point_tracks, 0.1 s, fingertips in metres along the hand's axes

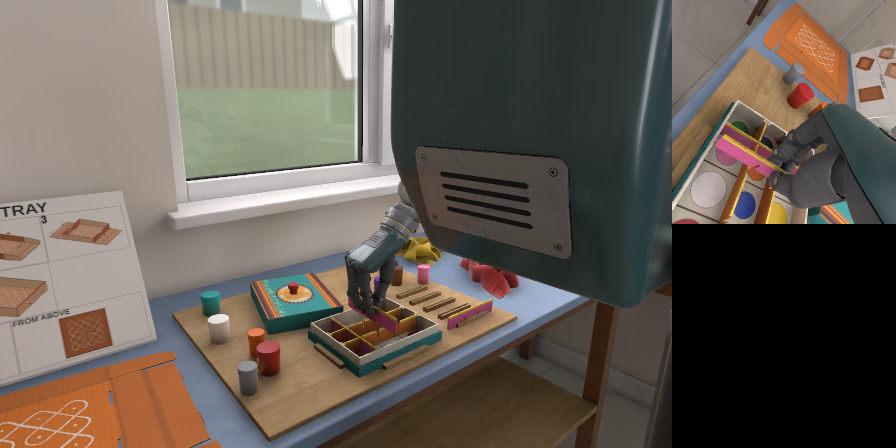R 61 147 771, -6 97 22, -84 7 -54, 0, tips 15 39 124, 24 51 126, 7 52 125, -10 42 58, -22 41 53. Base. Camera 422, -1 -97 -26
0: (374.5, 240.5, 0.745)
1: (373.6, 304.5, 0.777)
2: (364.7, 306.5, 0.766)
3 thumb: (0.015, 0.039, 0.124)
4 index: (0.024, 0.051, 0.126)
5 middle: (0.007, 0.052, 0.125)
6 ring: (-0.010, 0.042, 0.058)
7 little: (-0.022, 0.041, 0.053)
base: (0.000, 0.000, 0.000)

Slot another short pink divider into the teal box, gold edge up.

0: (373.8, 241.5, 0.743)
1: (373.4, 305.4, 0.776)
2: (364.5, 307.5, 0.765)
3 thumb: (0.016, 0.047, 0.122)
4 index: (0.023, 0.047, 0.124)
5 middle: (0.006, 0.047, 0.123)
6 ring: (-0.011, 0.042, 0.057)
7 little: (-0.021, 0.040, 0.053)
